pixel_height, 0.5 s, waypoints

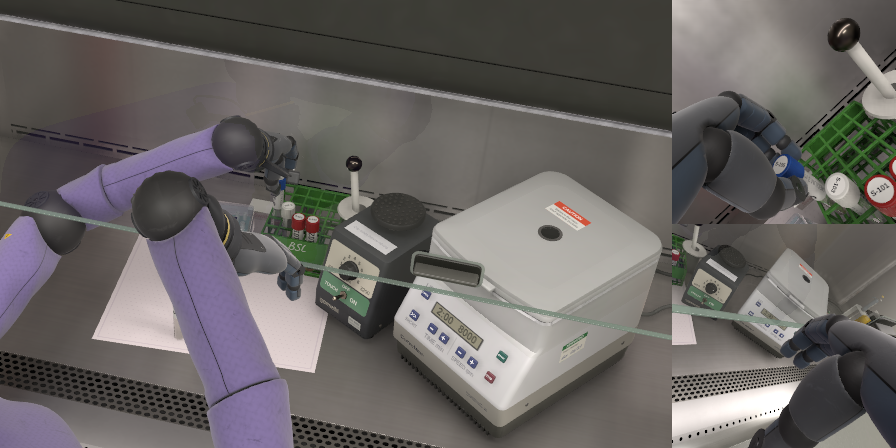R -45 849 908, 0 100 0, 85 0 53, 83, tips 17 -11 104, 26 92 107, 7 92 107. L -25 1047 1392, 6 98 20, -31 21 -93, 13, tips 17 -24 105, 26 -53 107, 7 -53 107. Camera 1180, 4 63 78, 100 -6 0

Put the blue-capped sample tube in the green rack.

R248298332500500500500 L278186120500501500487t501490497i500507498m500503499
